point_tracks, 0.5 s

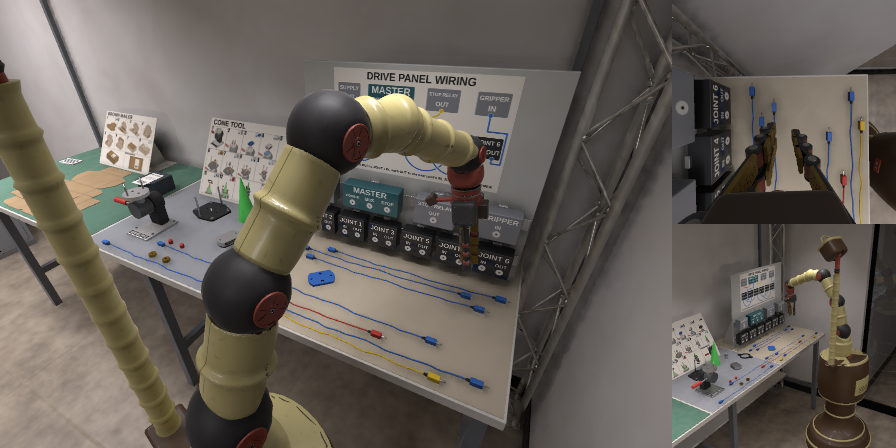R 333 91 869, 19 87 45, -44 49 -75, 24. Base. Camera 736, -3 -84 -54
0: (465.7, 217.0, 0.815)
1: (468.2, 254.0, 0.886)
2: (465.6, 263.9, 0.852)
base: (0.000, 0.000, 0.000)

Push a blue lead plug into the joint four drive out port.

0: (464.3, 216.0, 0.830)
1: (467.3, 252.4, 0.900)
2: (464.1, 262.1, 0.867)
